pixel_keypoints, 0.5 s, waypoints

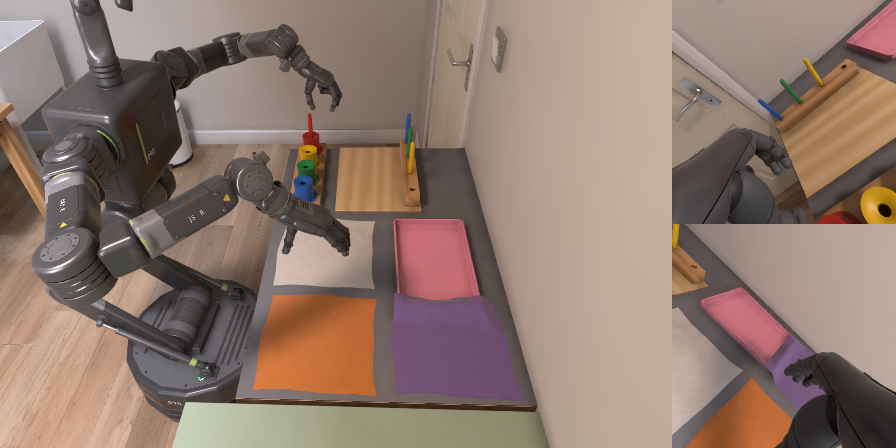R -44 45 967, 4 74 67, 99 -11 6, 96, tips 15 -12 123, 21 106 124, 4 106 125, -13 107 122, -28 104 102. L -41 -364 1447, 4 73 69, -100 -2 8, 45, tips 15 -17 124, 24 -76 125, 6 -77 125, -10 -40 66, -21 -39 60. Base. Camera 891, -4 -74 -67

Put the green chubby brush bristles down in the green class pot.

R475465500450537500506528500t500500500i500500500m500500500r500500500l500500500 L549279466534335469559337466t500500500i500500500m500499500r500500500l500500500 B500500500
